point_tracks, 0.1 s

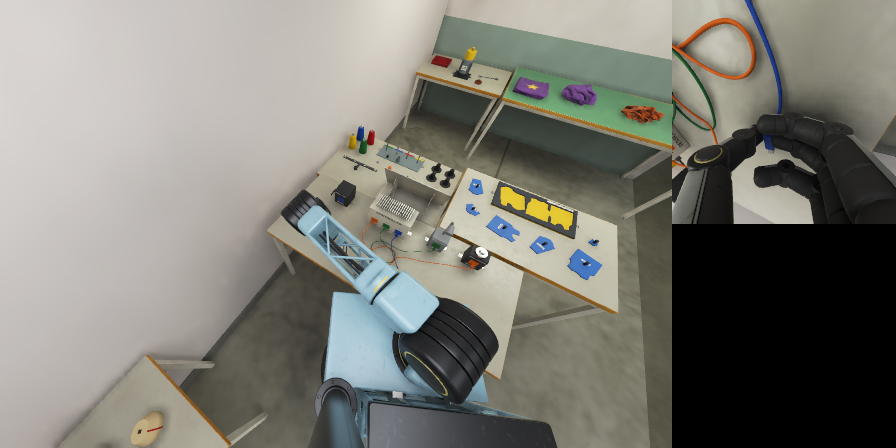R 156 269 1249, -4 9 99, -59 80 -10, 9, tips 0 -38 179, 30 -19 147, 0 -6 166, -30 -22 139. Base. Camera 1212, 0 -53 -85
0: (366.9, 274.1, 1.129)
1: (364.6, 269.1, 1.250)
2: (361.6, 273.4, 1.247)
3: (0.000, -0.038, 0.179)
4: (0.030, -0.019, 0.147)
5: (0.000, -0.006, 0.166)
6: (-0.030, -0.022, 0.139)
base: (0.000, 0.000, 0.000)

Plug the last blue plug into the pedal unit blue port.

0: (367.0, 273.9, 1.130)
1: (363.9, 270.0, 1.250)
2: (361.8, 273.0, 1.248)
3: (0.000, -0.025, 0.177)
5: (0.000, 0.000, 0.167)
6: (-0.030, -0.022, 0.138)
